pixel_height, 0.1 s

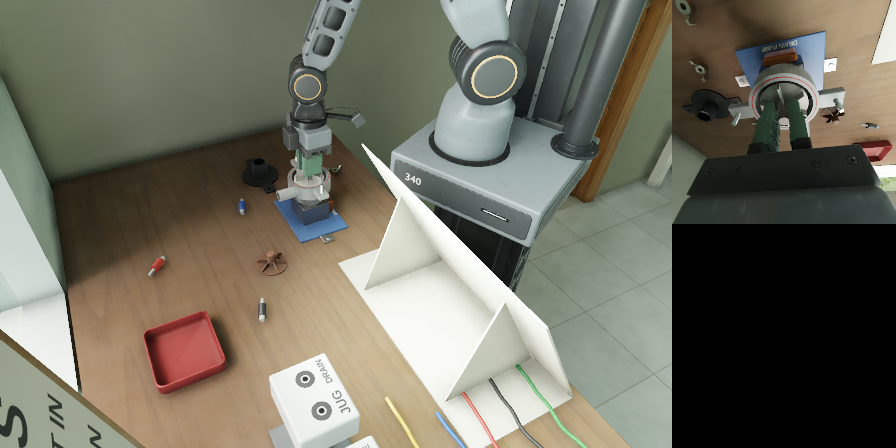R -49 592 854, -1 100 0, 45 0 -89, 15. Base. Camera 722, 1 66 75, 100 -1 0

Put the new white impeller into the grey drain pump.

R308167125500500500485 B500500500
